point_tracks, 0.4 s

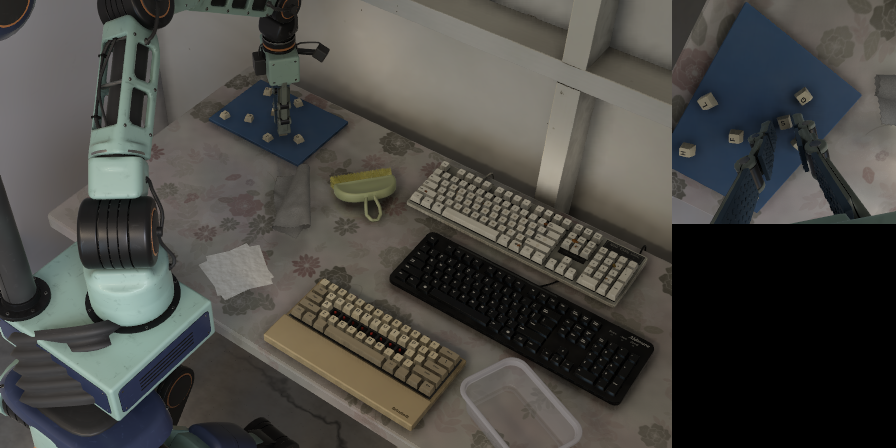R -110 -213 2025, -1 70 71, 24 69 -68, 23. Base. Camera 1332, 0 -70 -71
0: (279.2, 70.4, 1.940)
1: (279.0, 111.9, 2.040)
2: (283.3, 125.0, 2.010)
base: (0.000, 0.000, 0.000)

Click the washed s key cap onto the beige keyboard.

0: (279.5, 73.8, 1.945)
1: (279.5, 115.0, 2.045)
2: (283.3, 128.2, 2.015)
